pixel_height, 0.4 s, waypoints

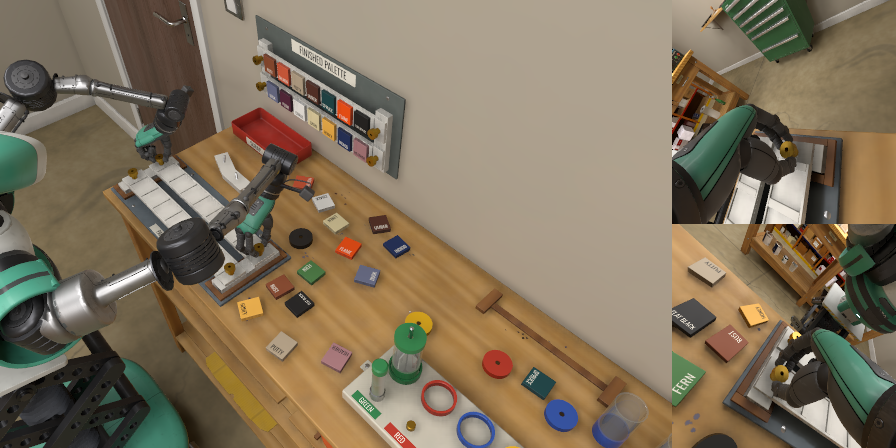R -190 981 840, -1 100 0, -66 -1 -75, 19, tips 14 29 124, 23 63 125, 6 63 124, -10 40 65, -21 40 59. L -497 981 1169, 0 100 0, 98 0 -19, 17, tips 15 -30 124, 23 -63 125, 6 -61 123, -10 -40 64, -21 -39 58. Base. Camera 1042, -1 73 68, 100 1 0

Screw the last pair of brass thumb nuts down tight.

R257246061500600499483t503524491i498487496m500491497r500500496l501501496 L157156060500600500484t503474491i498511496m500509497r500500496l501499496 B500500500
